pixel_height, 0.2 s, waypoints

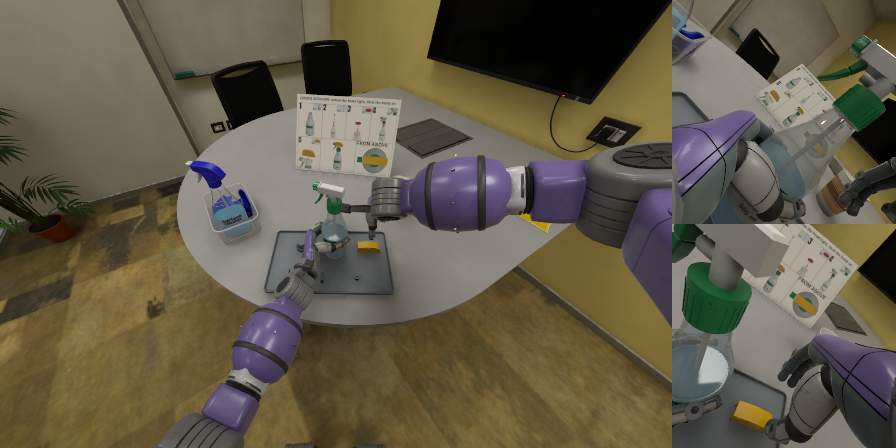R 101 474 416, 0 100 -1, 16 1 99, 49, tips 14 15 124, 23 79 125, 6 79 125, -10 40 66. L 6 505 423, 82 14 55, 56 0 -83, 61, tips 16 -11 124, 20 -88 127, 4 -86 125, -13 -87 122. Base. Head 0 48. Camera 590, 0 74 67, 100 0 0

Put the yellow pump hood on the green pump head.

R370232089501487500501t500500500i500501500m500500500r499500500 L337231084500500500485t502451484i500521500m501520496r500508499 B500500500
